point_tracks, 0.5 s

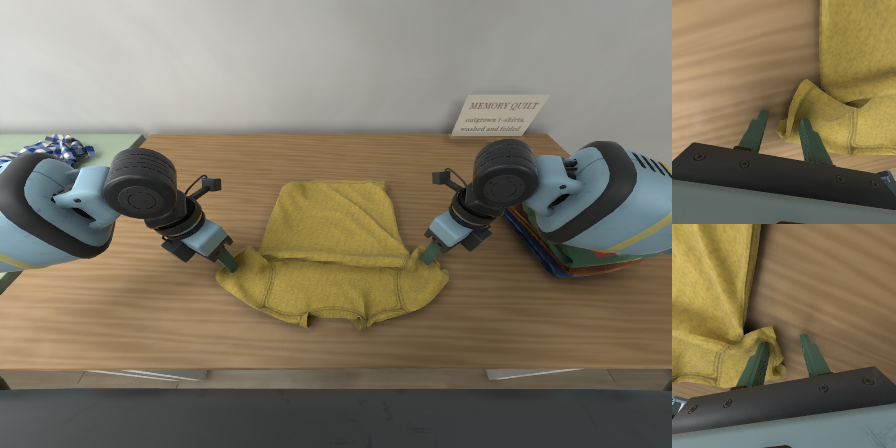R 209 59 467, -8 62 78, 84 -38 39, 44. L -230 75 456, 9 61 78, 88 32 -35, 44. Base. Head 0 52. Camera 1226, 0 -62 -79
0: (466.4, 214.3, 0.373)
1: (424.8, 258.2, 0.455)
2: (445.3, 245.1, 0.479)
10: (185.3, 223.7, 0.362)
11: (233.0, 265.8, 0.444)
12: (211.0, 254.0, 0.467)
base: (0.000, 0.000, 0.000)
head: (0.001, 0.906)

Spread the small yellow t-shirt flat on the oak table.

0: (474.8, 200.9, 0.351)
1: (430.1, 248.5, 0.435)
2: (451.2, 236.3, 0.457)
10: (175.6, 209.3, 0.340)
11: (226.9, 255.5, 0.424)
12: (204.6, 244.2, 0.445)
head: (0.004, 0.906)
